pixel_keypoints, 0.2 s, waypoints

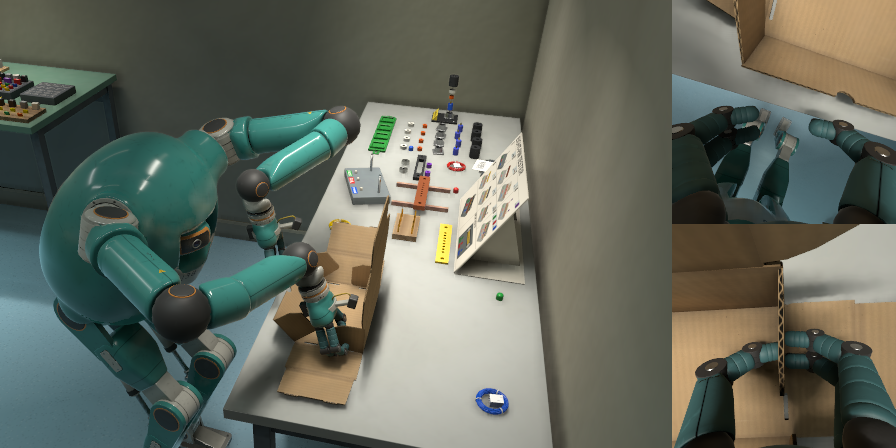R 14 267 1334, 37 83 41, -22 51 -83, 0, tips 0 -8 129, 12 7 131, -12 7 127. L -138 108 1475, 18 81 55, 3 56 -83, 49, tips 0 34 130, 12 -32 131, -12 -32 131. Base. Camera 943, 3 -85 -53

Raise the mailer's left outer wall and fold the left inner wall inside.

R485622501507681503504693499t500512492i500495499m500487491 L429505500441581498442552502t500500500i500500500m500500500 B500500500
